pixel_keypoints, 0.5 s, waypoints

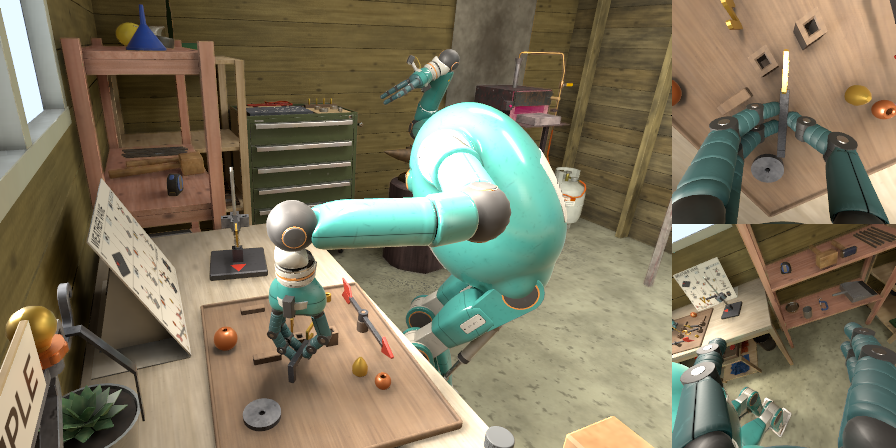R 192 -431 1514, -83 55 -9, -22 -17 96, 126, tips 0 -75 146, 12 74 147, -12 74 147. L -57 208 743, 2 87 48, 96 12 -25, 4, tips 0 10 145, 12 -11 146, -12 -11 146. Base. Camera 525, 2 -93 -37

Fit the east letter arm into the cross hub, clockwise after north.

R584281500563305500549312500 L454546505454645491445639494t500480489i500516493m500516493 B500500500
